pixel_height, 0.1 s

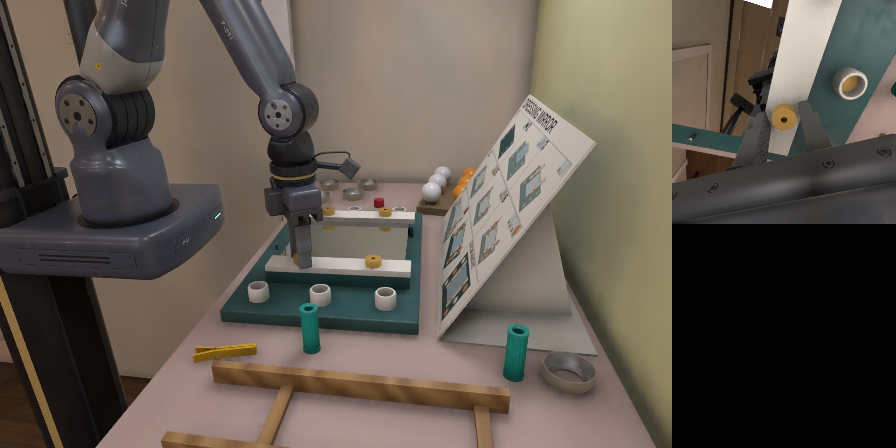R -71 310 646, 0 100 0, 35 0 -94, 33. Base. Camera 375, -2 37 93, 100 5 0

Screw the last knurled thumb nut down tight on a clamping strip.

R300254064500501500510 B500500500
